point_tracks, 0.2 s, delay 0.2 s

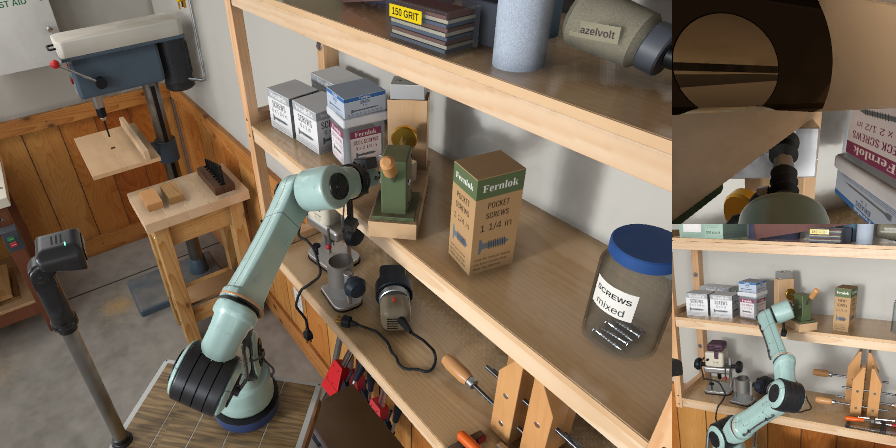R 108 -106 1119, 66 -21 72, -75 -8 66, 40. Camera 2136, -7 -82 -56
0: (350.0, 180.9, 1.032)
1: (398.9, 172.3, 1.099)
2: (375.3, 171.8, 1.139)

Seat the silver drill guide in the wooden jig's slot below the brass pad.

0: (347.1, 177.8, 1.025)
1: (398.3, 172.8, 1.089)
2: (375.4, 172.3, 1.131)
